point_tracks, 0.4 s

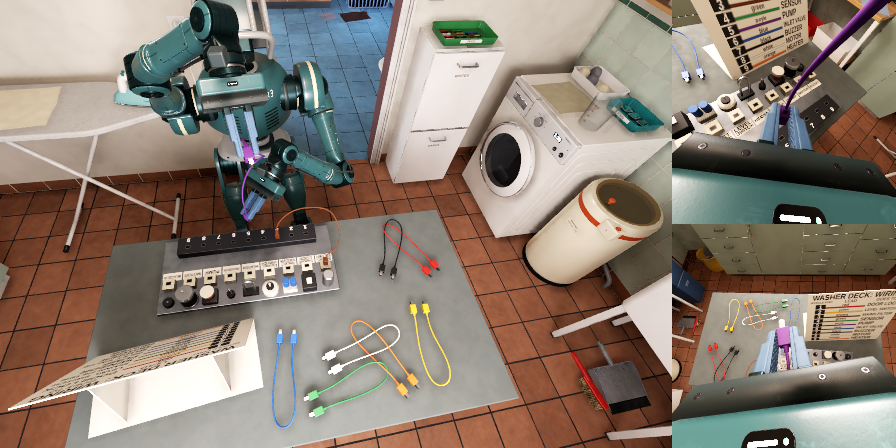R -161 -135 580, 19 95 23, -90 26 -34, 17. L -257 -32 933, -52 85 6, -81 -52 29, 13. Base. Camera 968, 6 -57 -82
0: (228.2, 78.2, 0.553)
1: (256.1, 146.4, 0.586)
2: (235.8, 150.1, 0.574)
10: (268.0, 176.8, 0.927)
11: (242.8, 209.3, 0.938)
12: (251.0, 215.0, 0.929)
base: (0.000, 0.000, 0.000)

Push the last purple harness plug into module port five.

0: (230.8, 80.9, 0.578)
1: (239.3, 149.2, 0.609)
2: (228.3, 148.9, 0.606)
10: (250.4, 167.9, 0.945)
11: (241.4, 207.6, 0.952)
12: (248.0, 208.7, 0.952)
